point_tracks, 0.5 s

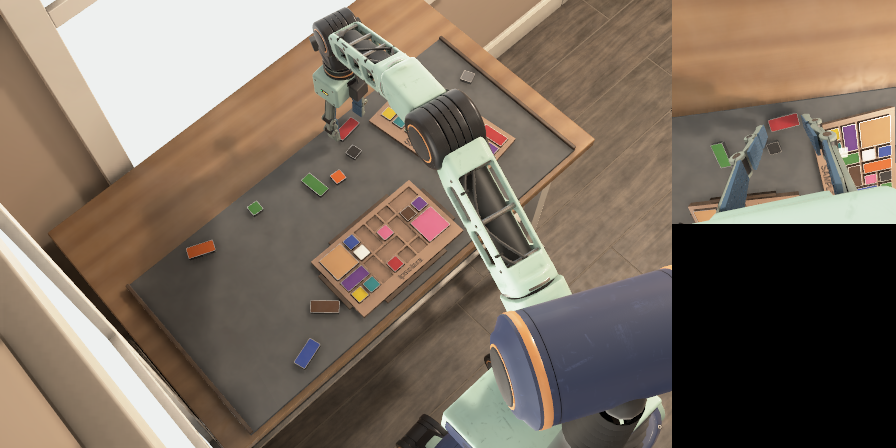R 20 -209 1752, 6 42 90, 66 -70 28, 62. Base. Camera 1547, -7 -43 -90
0: (341.7, 84.3, 1.644)
1: (331.6, 132.2, 1.741)
2: (358.5, 104.8, 1.764)
base: (0.000, 0.000, 0.000)

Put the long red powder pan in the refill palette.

0: (342.2, 89.8, 1.660)
1: (332.1, 136.8, 1.757)
2: (358.8, 109.6, 1.780)
